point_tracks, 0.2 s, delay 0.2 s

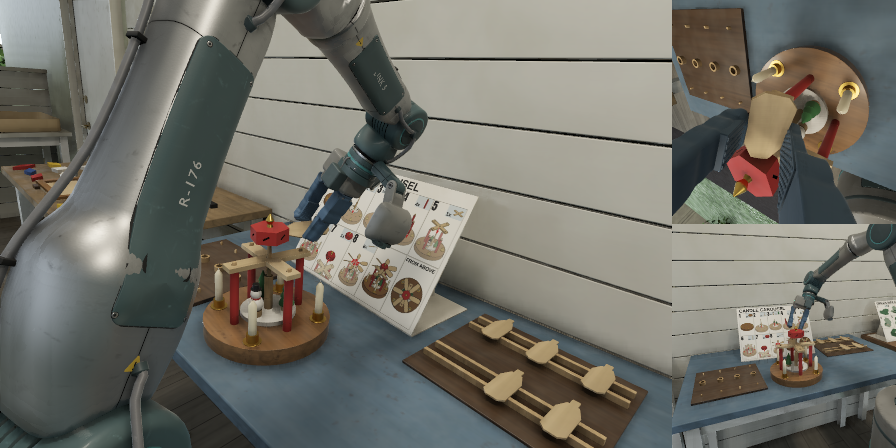R -44 15 743, -57 74 37, 42 64 -64, 34. Base. Camera 442, 7 -95 -31
0: (348.8, 180.1, 0.699)
1: (305.0, 221.8, 0.760)
2: (316.4, 241.3, 0.726)
base: (0.000, 0.000, 0.000)

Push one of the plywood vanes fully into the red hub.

0: (348.7, 179.0, 0.701)
1: (303.6, 218.6, 0.766)
2: (318.5, 243.0, 0.723)
